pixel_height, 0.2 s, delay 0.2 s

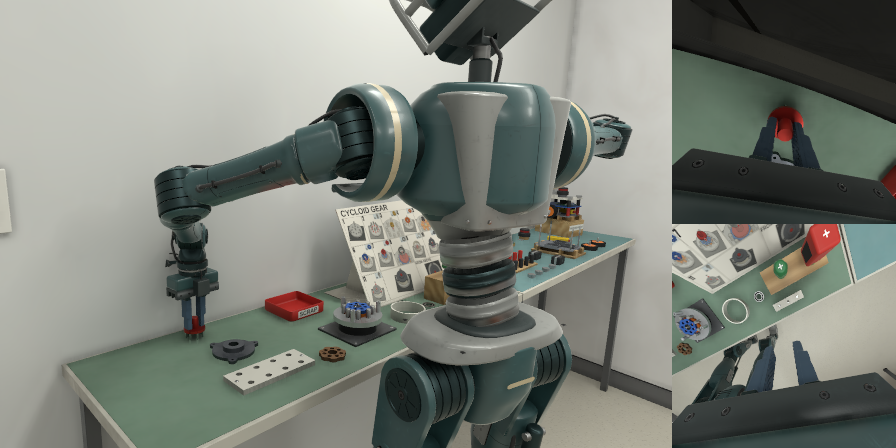R 378 177 1285, 0 100 0, 87 0 50, 26. L -325 465 1082, -1 100 0, 66 1 75, 22. Base. Camera 503, 0 20 98, 100 -2 0

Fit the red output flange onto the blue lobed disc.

L193319044500500500478
